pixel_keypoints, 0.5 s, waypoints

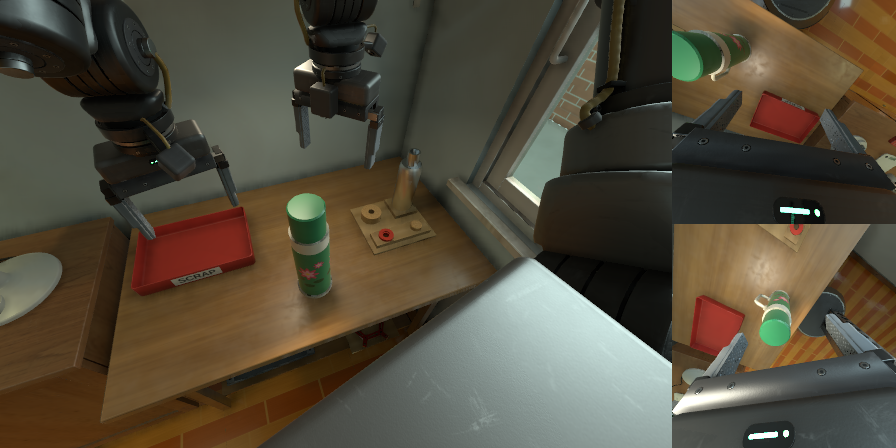R 0 -124 448, -1 65 76, 88 36 -30, 110. L -211 -17 396, 0 65 76, -84 41 -35, 110. Base. Camera 659, 0 -65 -76

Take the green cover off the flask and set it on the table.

R498272496465373496534405498 L310375495306511497397458497 B505500483
